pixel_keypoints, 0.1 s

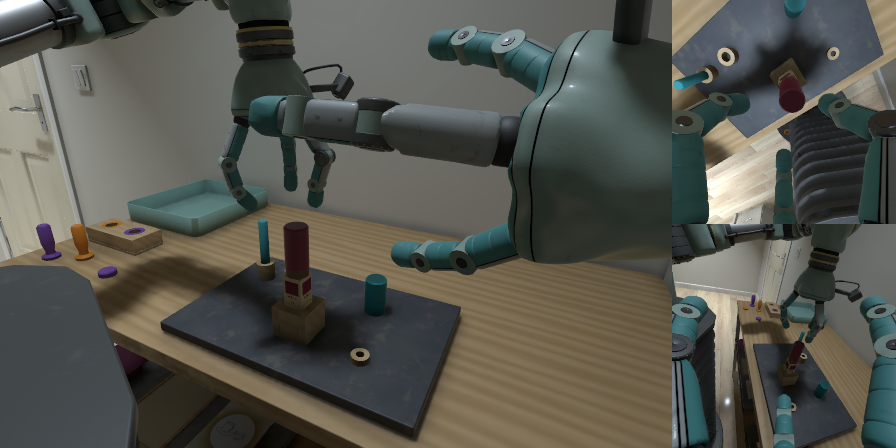R 32 -48 229, -67 -21 72, 73 1 68, 142, tips 0 -82 147, 71 41 147, -71 41 147. L -63 -40 464, 7 92 39, 84 16 -52, 71, tips 0 44 147, 38 -22 147, -37 -22 147. Camera 350, 1 -93 -36

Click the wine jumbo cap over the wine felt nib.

R790406501439339501619404501 L378255476447405490392410506t500501500i502499500m498499500
